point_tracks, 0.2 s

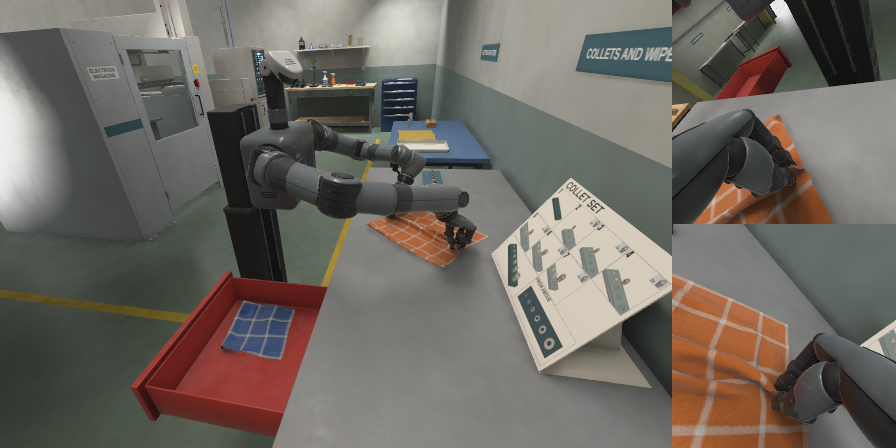R 395 68 1013, 5 88 48, 98 -14 16, 0, tips 16 37 124, 24 49 124, 6 48 124, -13 42 57. L 214 -36 1221, 5 88 47, 78 -33 53, 0, tips 16 -37 124, 24 -49 124, 6 -48 125, -13 -40 61. Base. Camera 1430, -5 -88 -48
0: (460.3, 211.0, 0.956)
1: (452.1, 244.1, 1.012)
2: (457.7, 243.1, 1.015)
3: (0.016, 0.037, 0.124)
4: (0.024, 0.049, 0.124)
5: (0.006, 0.048, 0.124)
6: (-0.013, 0.042, 0.057)
10: (390.1, 185.6, 1.164)
11: (390.8, 213.1, 1.226)
12: (387.3, 214.7, 1.216)
13: (0.016, -0.037, 0.124)
14: (0.024, -0.049, 0.124)
15: (0.006, -0.048, 0.125)
16: (-0.013, -0.040, 0.061)
base: (0.000, 0.000, 0.000)

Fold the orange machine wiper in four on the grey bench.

0: (460.3, 212.7, 0.957)
1: (452.0, 245.7, 1.013)
2: (457.5, 244.8, 1.016)
3: (0.023, 0.077, 0.102)
4: (0.022, 0.029, 0.115)
5: (0.006, 0.029, 0.112)
6: (-0.013, 0.043, 0.056)
10: (390.3, 186.3, 1.165)
11: (390.8, 213.8, 1.228)
12: (387.3, 215.4, 1.217)
13: (0.023, -0.079, 0.101)
14: (0.022, -0.028, 0.114)
15: (0.006, -0.029, 0.112)
16: (-0.013, -0.041, 0.057)
